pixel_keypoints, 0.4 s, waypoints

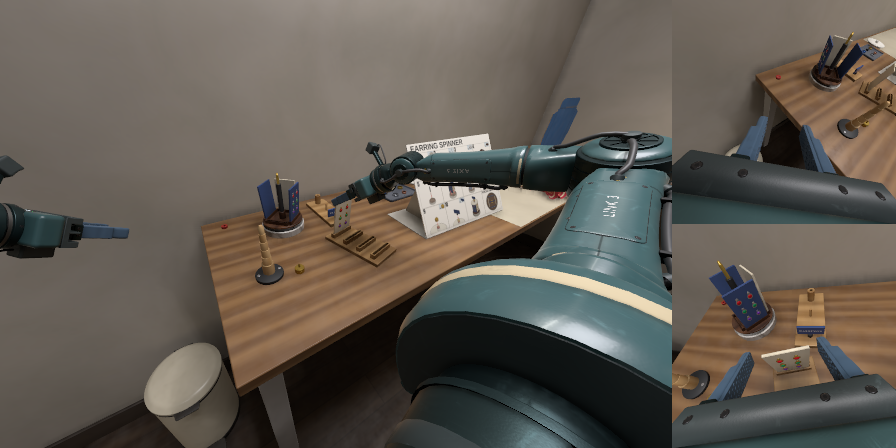R 33 -80 670, -60 21 77, 68 -37 63, 87. L -438 13 447, 22 9 97, 96 13 -23, 45. Base. Head -45 31. Camera 1281, 0 -86 -51

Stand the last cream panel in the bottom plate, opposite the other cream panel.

R538446523496475522520458519 L177502501 B500500500 E501500
